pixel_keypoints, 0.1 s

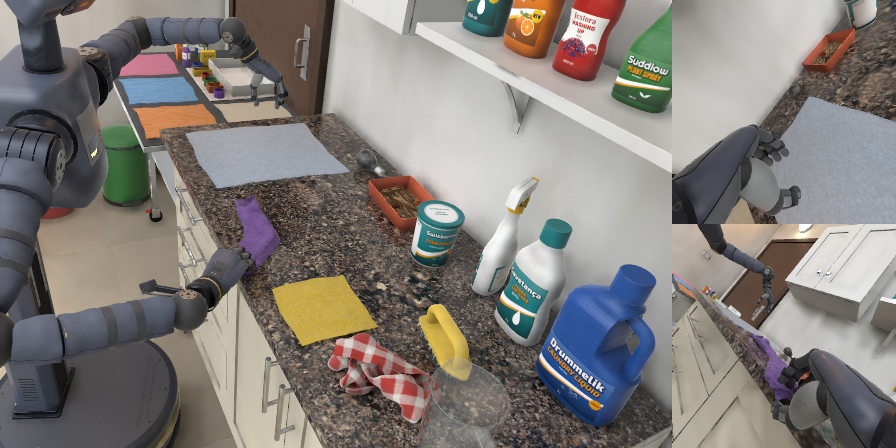R -228 106 1195, 12 27 96, 30 -93 22, 26, tips 15 29 124, 21 69 126, 4 70 125, -13 65 122, -28 67 109. L -204 -359 1622, -12 82 56, -99 -7 -12, 45, tips 15 -17 124, 21 -76 125, 4 -77 125, -13 -77 122, -28 -78 109. Base. Camera 1509, 12 -82 -56

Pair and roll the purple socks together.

R379553501393582501399558500t500501501i500497500m500495500r500498500l500498500 L433259500422317500441320500t500500500i500499500m500500500r500500500l500501500 B500500500
